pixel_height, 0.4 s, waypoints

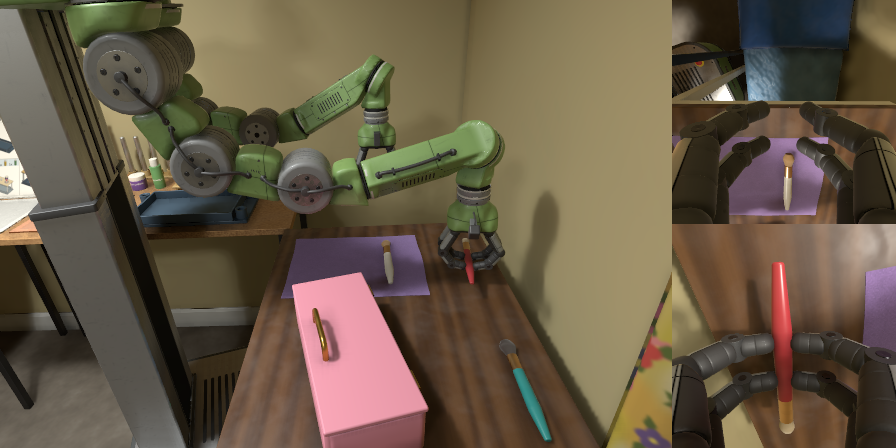R 239 479 691, 2 100 0, -98 2 22, 11, tips 18 -14 129, 18 13 130, -18 13 129, -18 -13 129. L 81 392 973, 0 100 0, 100 0 -6, 25, tips 18 21 147, 18 -20 147, -18 -20 147, -18 20 147. Base. Camera 512, -3 47 88, 100 7 0

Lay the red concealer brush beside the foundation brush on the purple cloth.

R392251041498485489489t500503499i500494497m500494497r500507497 L376178120500500500499t500500500i500500500m500500500r500500500 B500500500
